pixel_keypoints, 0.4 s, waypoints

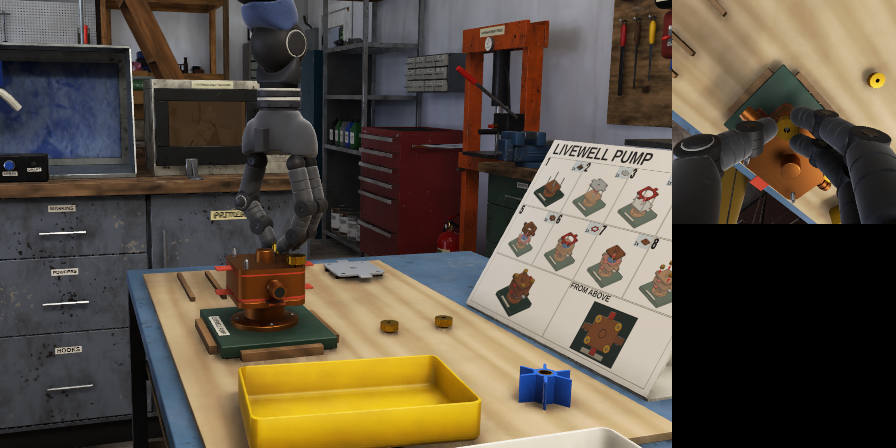R -79 18 1098, -1 99 16, 87 8 -48, 12, tips 0 -18 176, 15 16 177, -15 17 177. Base. Camera 331, 1 -99 -16

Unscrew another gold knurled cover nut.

R443389498435517489449516508t500506498i500496498m500497499 B500500500
